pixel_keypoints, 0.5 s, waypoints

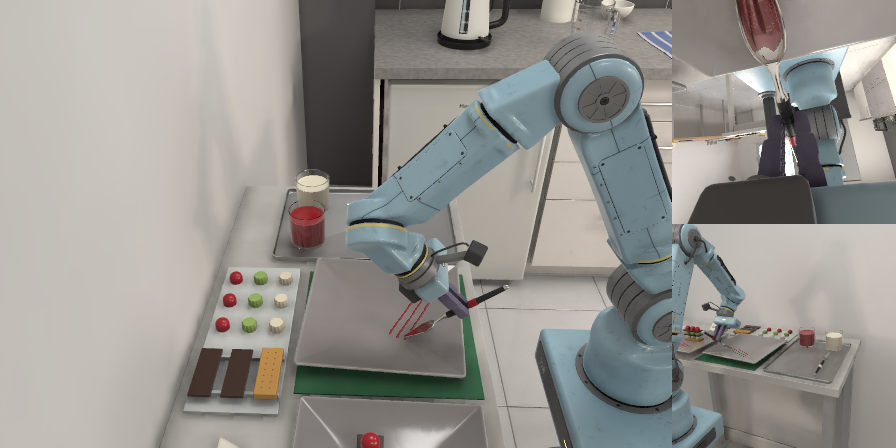R 189 128 911, 68 64 36, 12 -58 81, 9. Camera 728, -2 -81 -58

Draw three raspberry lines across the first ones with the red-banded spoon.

R578554500631631501630617493
